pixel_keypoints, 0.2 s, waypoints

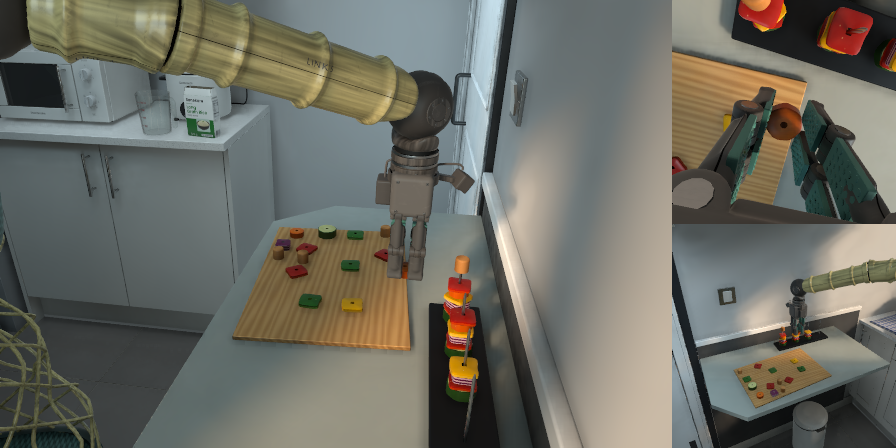R 103 54 782, -2 90 44, -16 43 -89, 27. Camera 525, 1 -90 -43

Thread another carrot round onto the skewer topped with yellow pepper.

R602455440593562442594585444
